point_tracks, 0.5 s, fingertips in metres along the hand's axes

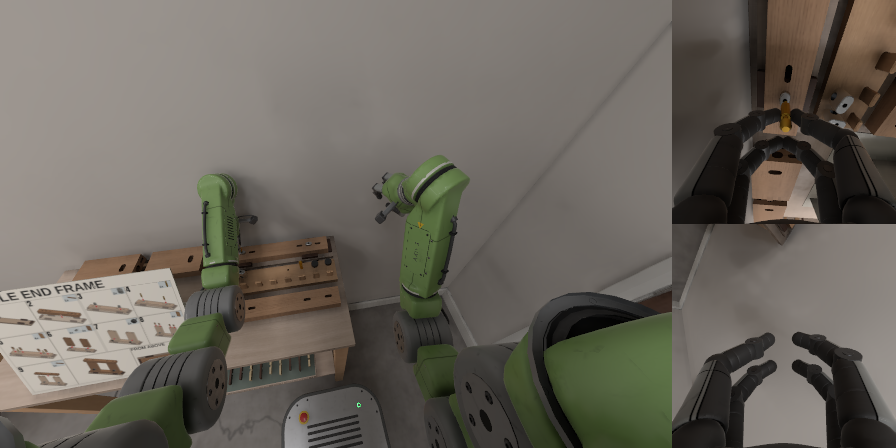R 145 -77 612, -6 -6 100, -72 -69 -9, 18, tips 18 -17 146, 18 17 146, -18 17 147, -18 -17 147. L -357 77 773, -18 68 71, 26 73 -63, 7, tips 18 13 146, 18 -10 146, -18 -7 146, -18 5 146. Base. Camera 1586, 0 -66 -75
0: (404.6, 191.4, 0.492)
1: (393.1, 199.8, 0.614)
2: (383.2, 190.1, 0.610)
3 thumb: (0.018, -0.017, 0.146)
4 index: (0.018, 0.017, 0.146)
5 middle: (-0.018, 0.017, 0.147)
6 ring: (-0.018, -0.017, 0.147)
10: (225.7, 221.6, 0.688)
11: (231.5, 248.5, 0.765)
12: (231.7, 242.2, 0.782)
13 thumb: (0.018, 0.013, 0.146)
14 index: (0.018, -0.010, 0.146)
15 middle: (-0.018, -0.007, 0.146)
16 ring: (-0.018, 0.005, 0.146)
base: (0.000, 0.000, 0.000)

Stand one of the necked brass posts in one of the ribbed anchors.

0: (404.8, 191.5, 0.492)
1: (393.2, 199.9, 0.613)
2: (383.4, 190.1, 0.610)
3 thumb: (0.018, -0.017, 0.147)
4 index: (0.018, 0.017, 0.147)
10: (226.9, 224.1, 0.695)
11: (232.6, 249.5, 0.775)
12: (232.7, 244.9, 0.788)
13 thumb: (0.018, 0.006, 0.145)
14 index: (0.018, -0.001, 0.143)
15 middle: (-0.018, 0.001, 0.143)
16 ring: (-0.018, -0.002, 0.143)
